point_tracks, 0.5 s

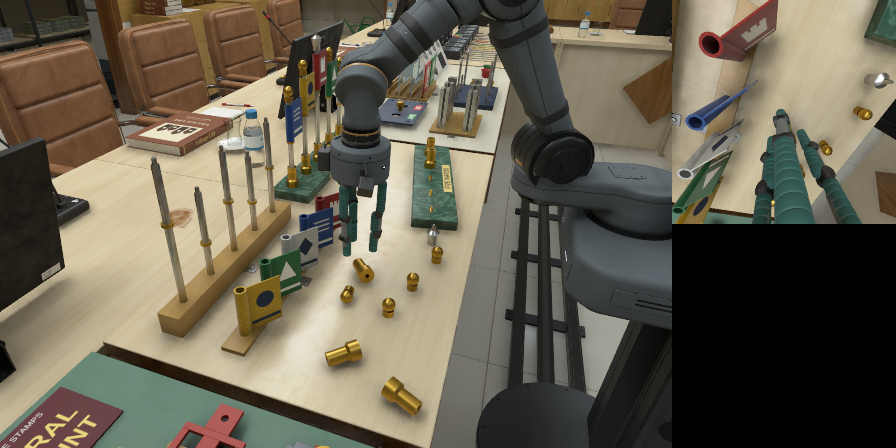R 40 34 869, 0 85 52, 70 -37 61, 42. Base. Camera 535, 0 -86 -52
0: (358.5, 183.3, 0.807)
1: (345.3, 248.0, 0.850)
2: (367.6, 234.7, 0.889)
base: (0.000, 0.000, 0.000)

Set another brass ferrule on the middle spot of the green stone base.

0: (358.0, 203.8, 0.826)
1: (345.3, 266.1, 0.869)
2: (366.9, 252.2, 0.907)
